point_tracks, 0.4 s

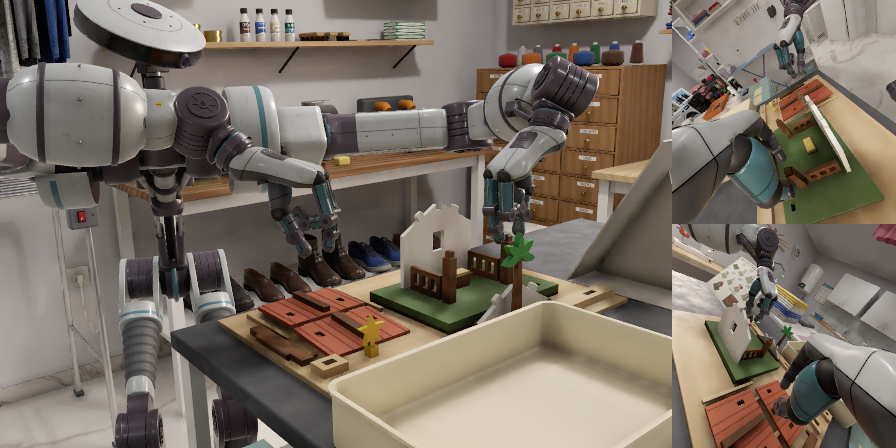R -32 29 985, 28 95 16, 91 -21 -37, 6, tips 21 39 154, 23 77 155, 9 54 93. L 285 8 1066, 3 97 25, 73 -19 65, 19, tips 21 -31 153, 23 -85 154, 9 -55 86. Camera 396, -3 -97 -24
0: (290.8, 166.0, 0.966)
1: (306.2, 243.4, 0.990)
2: (321.6, 240.0, 0.980)
3: (0.021, 0.039, 0.154)
4: (0.023, 0.077, 0.155)
5: (0.009, 0.054, 0.093)
10: (510.8, 155.1, 1.036)
11: (514.7, 225.4, 1.078)
12: (501.5, 229.9, 1.053)
13: (0.021, -0.031, 0.153)
14: (0.023, -0.085, 0.154)
15: (0.009, -0.055, 0.086)

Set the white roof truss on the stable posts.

0: (290.7, 166.0, 0.966)
1: (305.9, 243.5, 0.990)
2: (321.7, 240.0, 0.980)
3: (0.022, 0.039, 0.154)
5: (0.009, 0.054, 0.092)
10: (517.7, 147.8, 1.019)
11: (514.4, 218.6, 1.067)
12: (506.0, 223.5, 1.038)
13: (0.022, -0.032, 0.153)
14: (0.023, -0.084, 0.154)
15: (0.009, -0.054, 0.091)
